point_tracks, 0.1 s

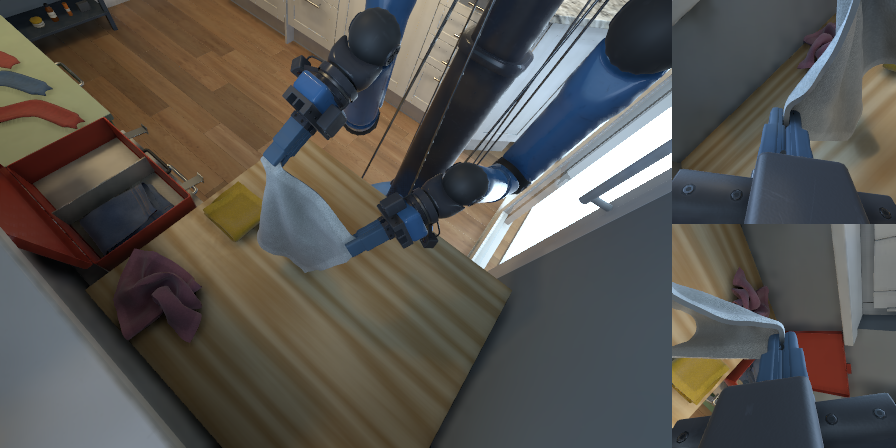R -93 -105 466, -67 73 15, -33 -11 -94, 3. L 32 39 542, -87 49 8, -17 -45 88, 5. Base. Camera 1483, 12 -46 -88
0: (326.1, 94.7, 0.448)
1: (278.8, 158.0, 0.477)
2: (271.2, 153.3, 0.456)
10: (411.3, 212.2, 0.532)
11: (351.0, 241.3, 0.553)
12: (354.0, 248.2, 0.531)
base: (0.000, 0.000, 0.000)

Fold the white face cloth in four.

0: (322.6, 95.5, 0.465)
1: (279.2, 158.5, 0.493)
2: (272.0, 154.3, 0.471)
10: (416.8, 210.4, 0.520)
11: (356.5, 242.3, 0.545)
12: (358.6, 248.0, 0.524)
